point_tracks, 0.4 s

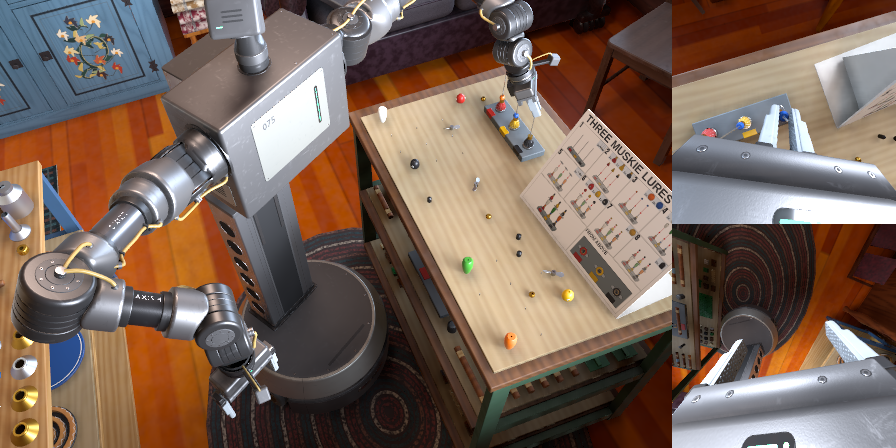R -165 320 1176, 9 60 80, -64 65 -41, 110. L 549 -314 1650, 50 59 63, -21 79 -58, 15. Base. Camera 1355, -9 -60 -80
0: (237.3, 361.2, 1.081)
1: (273.4, 361.8, 1.203)
2: (227.0, 412.5, 1.149)
10: (521.9, 76.0, 1.574)
11: (535.2, 112.9, 1.640)
12: (535.4, 104.3, 1.660)
base: (0.000, 0.000, 0.000)

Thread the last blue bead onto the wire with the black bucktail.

0: (237.3, 361.2, 1.081)
1: (273.4, 361.8, 1.203)
2: (227.1, 412.5, 1.149)
10: (517.8, 95.8, 1.628)
11: (530.9, 130.5, 1.695)
12: (531.1, 122.6, 1.713)
